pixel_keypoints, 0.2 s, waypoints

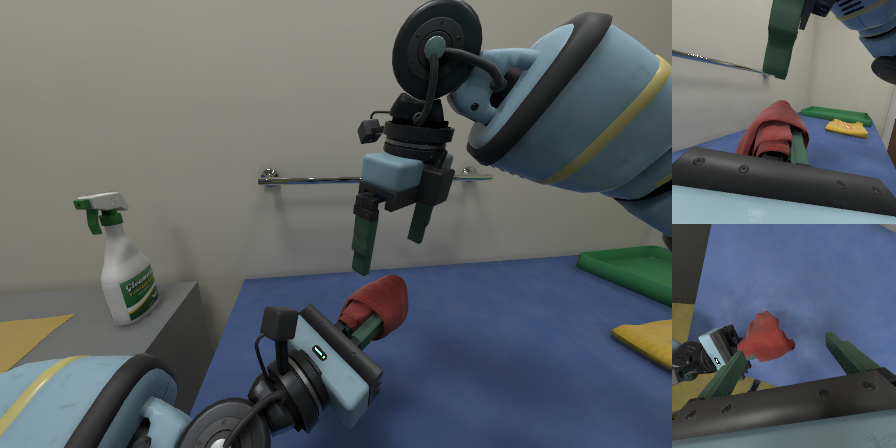R 74 30 319, -8 88 46, 74 -26 62, 110. L 61 110 318, 72 -39 57, 69 38 -62, 5. Base. Head -8 18. Camera 375, 0 -95 -31

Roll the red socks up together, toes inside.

R564412405509589425575528437 L473728506553642506535623515 B500500500 E500502
